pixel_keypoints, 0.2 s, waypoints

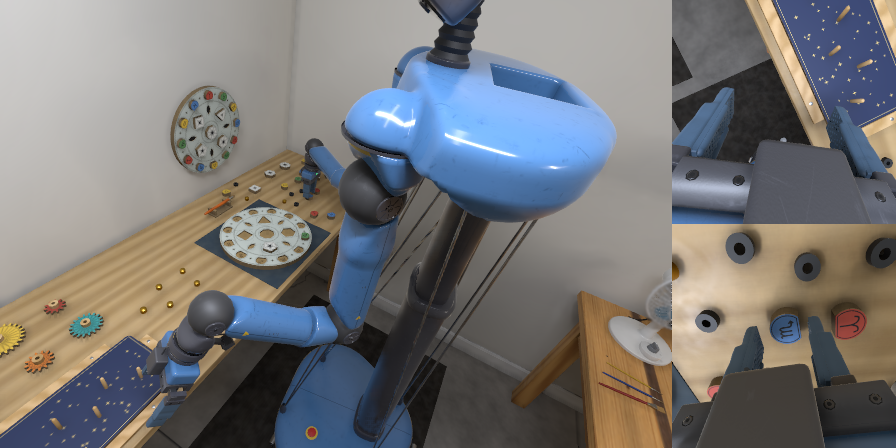R -122 -143 1551, -15 78 60, 41 -51 76, 46. L -344 320 645, -59 76 28, -45 -60 66, 94. Base. Camera 880, 15 -78 -61

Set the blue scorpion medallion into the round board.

R475420504469459504476450504 L348689500 B500500500
